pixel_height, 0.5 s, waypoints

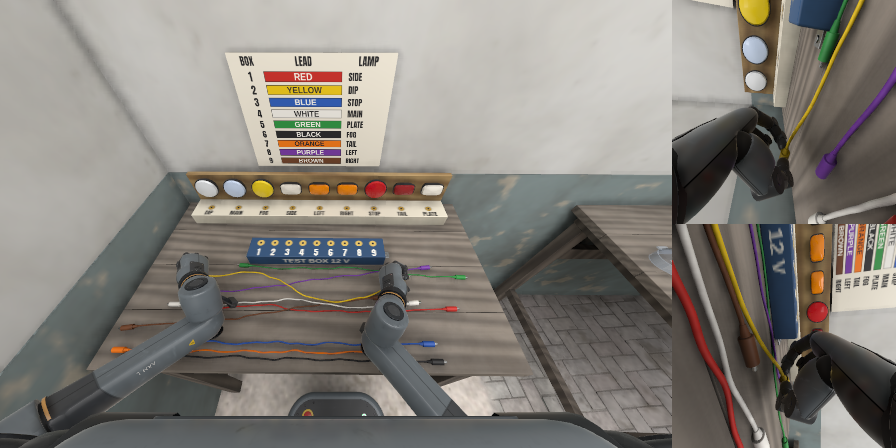R 195 607 316, 67 67 32, -26 -19 95, 0, tips 16 35 107, 25 58 109, 6 44 67, -13 40 60. L -430 588 318, -74 67 6, 10 19 -98, 1, tips 16 -33 107, 25 -57 109, 6 -45 63, -14 -43 56. Base. Head 0 49. Camera 630, 0 75 66, 100 0 0

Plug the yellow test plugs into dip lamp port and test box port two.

R401276041500500499500t503505498i499493496m500501495r500502497 L187275042500500500499t502494497i499505498m500500500r500502501 B500500500 E501500
